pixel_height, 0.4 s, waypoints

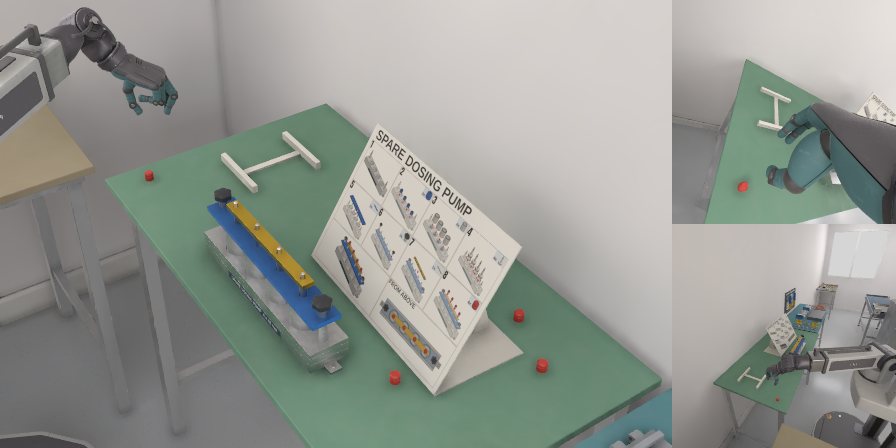R -397 1048 1705, 1 100 0, 99 -1 12, 44, tips 15 18 122, 24 77 123, 7 77 123, -8 31 78, -18 32 70. Base. Camera 1220, -1 63 78, 100 1 0

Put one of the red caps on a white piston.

R145142089501510501501t500500500i500500500m500500500r500500499l500500500 B500500500
